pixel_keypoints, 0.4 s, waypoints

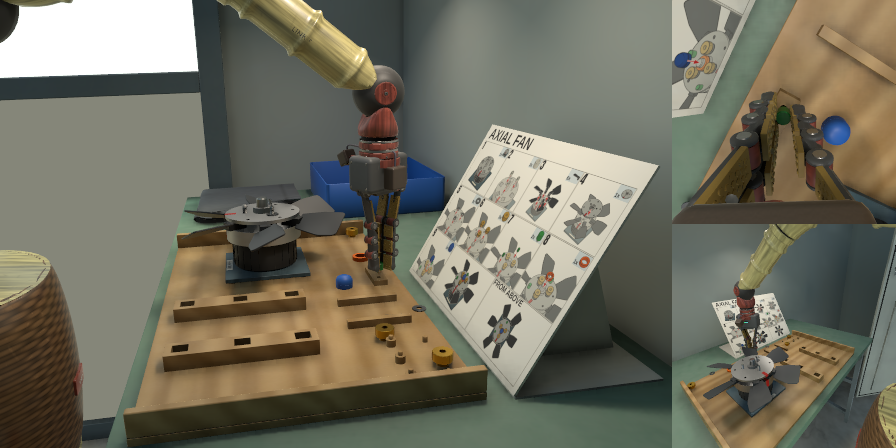R 73 59 991, 2 96 28, -74 20 -64, 11. Base. Camera 387, -3 -96 -28

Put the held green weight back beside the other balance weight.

R540454504546553503535559506 B500500500
